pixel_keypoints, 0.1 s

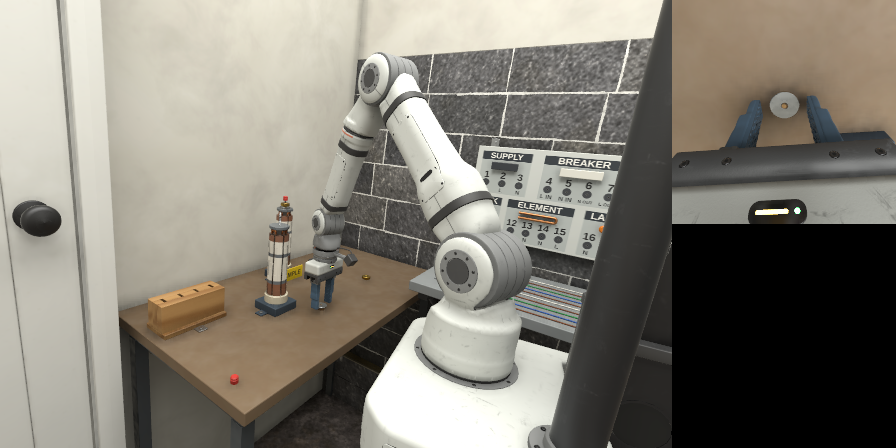R -39 211 972, -9 97 22, -58 13 -80, 47. Base. Camera 450, 9 -97 -23

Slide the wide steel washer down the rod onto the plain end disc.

R488553500492609501477621501 B500500500
